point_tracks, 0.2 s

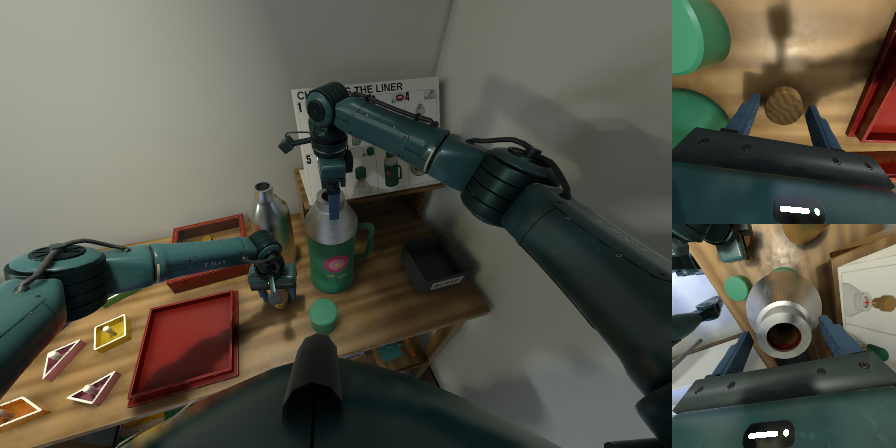R -11 -56 584, 1 71 71, -14 -70 70, 92. L -155 199 701, 1 71 70, -100 5 -4, 64. Base. Camera 678, 0 -71 -71
0: (328.7, 150.8, 0.499)
1: (333.4, 214.9, 0.544)
2: (327.1, 183.9, 0.623)
10: (270.6, 270.1, 0.617)
11: (263.4, 296.5, 0.699)
12: (294.2, 294.5, 0.703)
base: (0.000, 0.000, 0.000)

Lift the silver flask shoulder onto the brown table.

0: (328.8, 150.8, 0.500)
1: (333.0, 215.0, 0.544)
2: (327.4, 184.1, 0.624)
10: (270.7, 270.2, 0.617)
11: (263.5, 296.6, 0.699)
12: (294.3, 294.6, 0.703)
